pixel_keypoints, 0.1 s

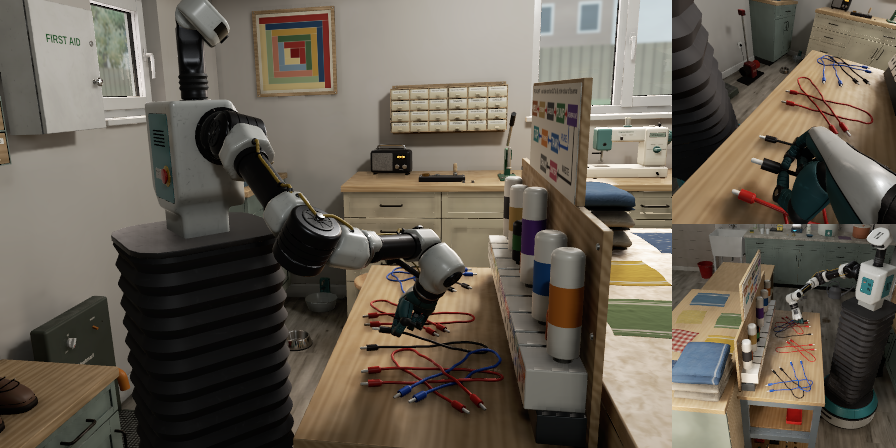R 127 251 1250, -41 91 8, 7 -6 100, 0, tips 18 36 105, 19 52 108, 7 45 62, -10 43 56, -22 42 51. Base. Camera 593, -4 -97 -22

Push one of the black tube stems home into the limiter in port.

R588595501561666496563665496t501512494i503486490m500500500r500500500l501499501 B500500500
